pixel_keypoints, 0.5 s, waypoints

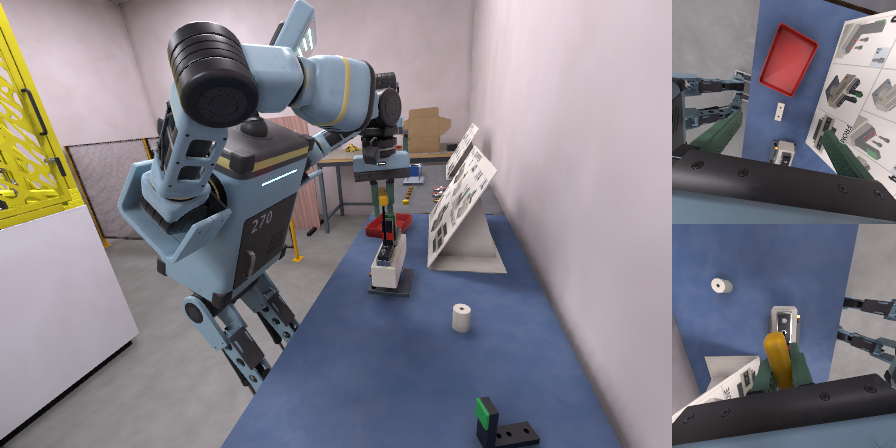R 104 -29 657, 11 93 35, -99 7 12, 17. L 154 -201 938, 10 93 34, 94 2 -33, 110. Base. Camera 430, -10 -93 -35

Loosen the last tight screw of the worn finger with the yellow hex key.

R543397499548478516545482484 L546342499569401500528404498 B499500500
